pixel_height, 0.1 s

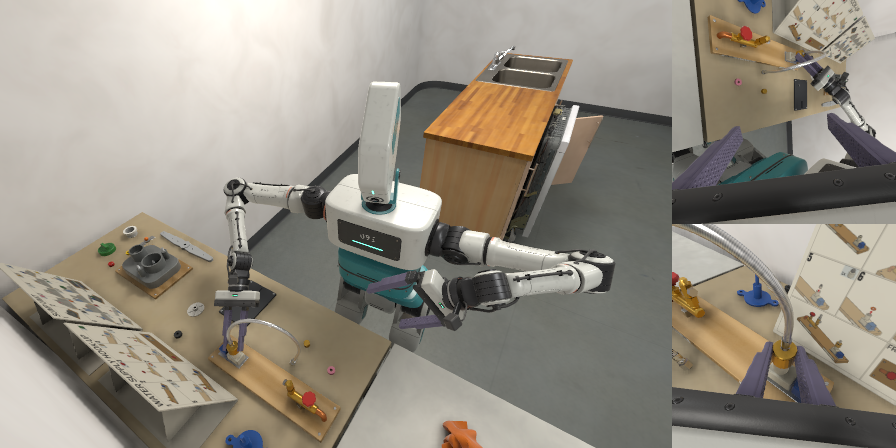R -357 943 540, -4 56 -83, -100 1 6, 34. L 97 718 509, -72 63 30, -58 -78 23, 128. Base. Camera 1033, -3 65 76, 100 5 0

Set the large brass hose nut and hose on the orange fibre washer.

R233346087501517499515 L388306315 B500500500
